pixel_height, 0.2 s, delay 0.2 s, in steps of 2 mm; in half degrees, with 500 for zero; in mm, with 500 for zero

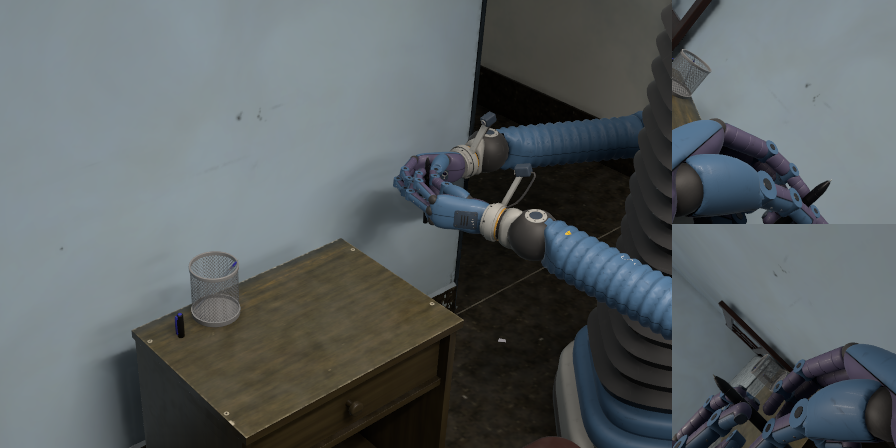R 187 977 1658, -17 -1 -98, -98 0 17, 24, tips 15 22 144, 24 61 142, 6 61 142, -9 32 69. L 188 943 1648, -34 2 94, 94 1 34, 7, tips 15 -30 144, 24 -52 143, 6 -53 142, -9 -35 59. Camera 1560, 1 54 84, 100 -2 0

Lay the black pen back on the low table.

R426190292500500500499t500499500i500500501m500500500r500500501 L427178310500500500493t500494500i499504499m500502499r500501501
